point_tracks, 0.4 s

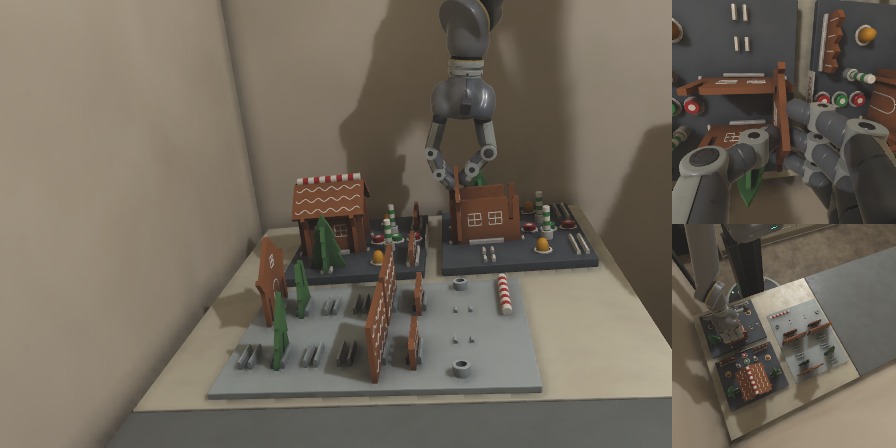R 219 -91 1203, -3 94 33, -98 -8 16, 2, tips 0 -14 175, 30 10 178, 0 11 178, -30 12 178. Base. Camera 446, -13 -94 -30
0: (461.2, 106.7, 1.163)
1: (461.6, 173.2, 1.201)
2: (449.2, 172.3, 1.205)
3: (0.000, -0.014, 0.175)
4: (0.030, 0.010, 0.178)
5: (0.000, 0.011, 0.178)
6: (-0.030, 0.012, 0.178)
base: (0.000, 0.000, 0.000)

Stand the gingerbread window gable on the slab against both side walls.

0: (461.5, 112.1, 1.166)
1: (461.2, 178.3, 1.203)
2: (450.1, 177.5, 1.207)
3: (0.000, -0.005, 0.171)
4: (0.030, 0.005, 0.175)
5: (0.000, 0.005, 0.176)
6: (-0.030, 0.007, 0.176)
